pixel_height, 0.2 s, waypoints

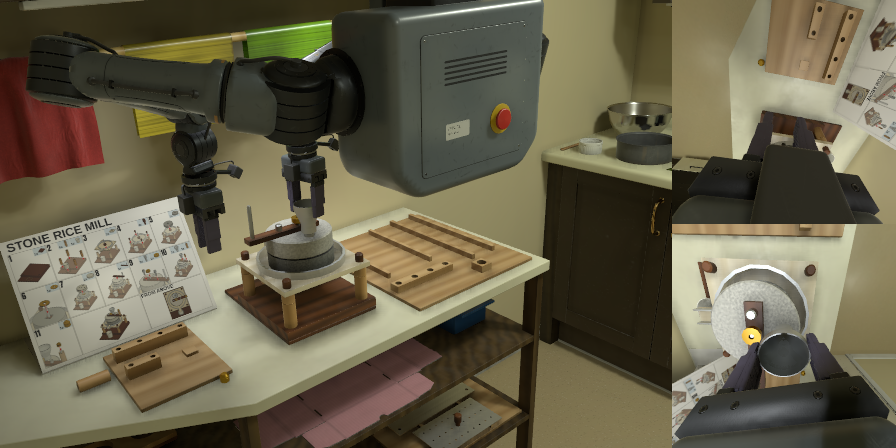R -98 497 1339, 0 100 -1, 74 0 -68, 61. L -293 504 1186, 0 100 0, -59 0 81, 31. Base. Camera 776, -2 37 93, 100 6 0

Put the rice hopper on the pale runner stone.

R306212268500500500495
